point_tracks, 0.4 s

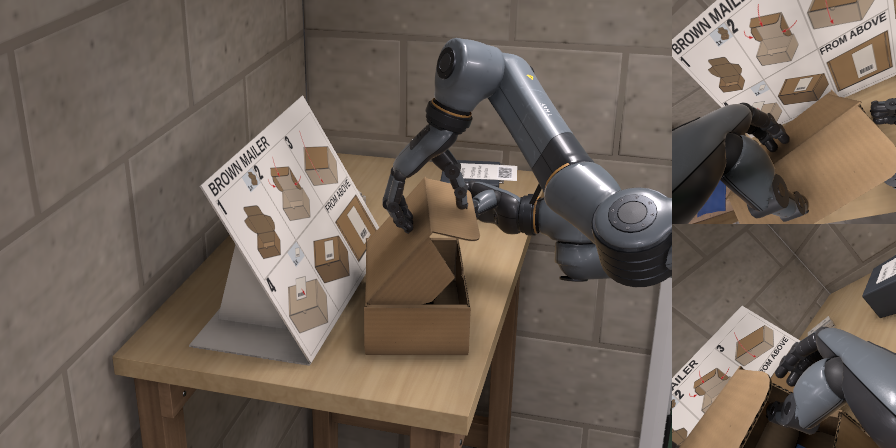R 159 -24 1564, -96 21 -16, -23 -38 90, 31, tips 17 23 124, 26 70 125, 6 71 125, -15 70 121. L 143 -24 1437, 32 86 39, 95 -28 -17, 66, tips 16 -5 124, 27 -88 125, 6 -88 124, -16 -87 121. Base. Camera 773, -2 -91 -42
0: (504.4, 192.4, 1.583)
1: (439.4, 213.6, 1.541)
2: (429.1, 202.0, 1.587)
3: (0.017, 0.023, 0.124)
4: (0.026, 0.070, 0.125)
5: (0.006, 0.071, 0.125)
6: (-0.015, 0.070, 0.121)
10: (408.4, 133.5, 1.391)
11: (460.6, 198.8, 1.430)
12: (404.3, 215.1, 1.445)
13: (0.016, -0.005, 0.124)
14: (0.027, -0.088, 0.125)
15: (0.006, -0.088, 0.124)
16: (-0.016, -0.087, 0.121)
base: (0.000, 0.000, 0.000)

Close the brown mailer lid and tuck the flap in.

0: (526.6, 186.6, 1.594)
1: (462.9, 209.6, 1.552)
2: (451.9, 198.1, 1.599)
5: (0.006, 0.071, 0.124)
10: (409.3, 134.5, 1.391)
11: (460.7, 200.2, 1.430)
12: (404.7, 215.9, 1.445)
13: (0.016, -0.006, 0.124)
16: (-0.016, -0.088, 0.121)
